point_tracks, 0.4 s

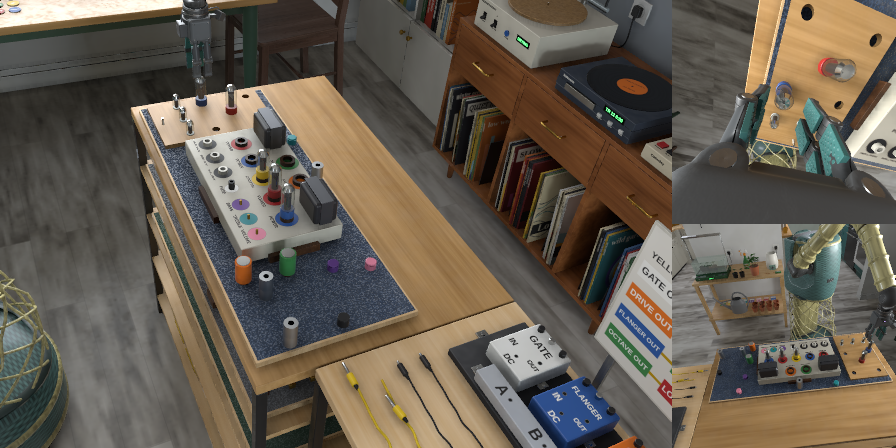R -367 -424 1845, -8 74 67, 43 63 -65, 46. Base. Camera 1096, 8 -74 -67
0: (195.5, 22.7, 1.765)
1: (194.3, 58.8, 1.866)
2: (201.8, 70.6, 1.824)
base: (0.000, 0.000, 0.000)

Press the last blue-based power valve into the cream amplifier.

0: (195.4, 25.1, 1.769)
1: (194.2, 60.7, 1.871)
2: (201.7, 72.7, 1.828)
